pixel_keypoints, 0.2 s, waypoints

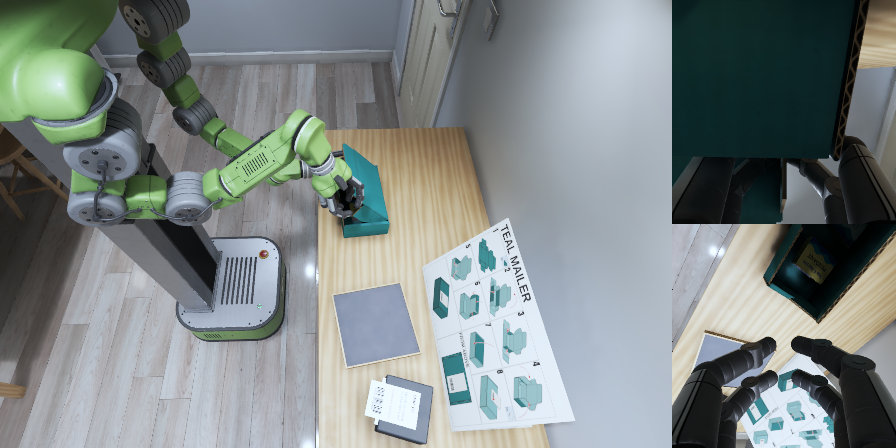R 30 -49 951, 38 53 76, 70 -70 13, 13, tips 18 -14 146, 18 15 147, -18 15 146, -18 -14 146. L 71 -186 1184, 98 -11 16, -18 -82 54, 0, tips 18 6 145, 18 -7 146, -18 -7 147, -18 6 146. Base. Camera 1867, -1 -51 -86

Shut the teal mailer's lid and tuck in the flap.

R497416499508465504517457501i500500500m500500500r500500500 L484415501521406502522413502t500486493i500520490m500523488r500474484 B500500500
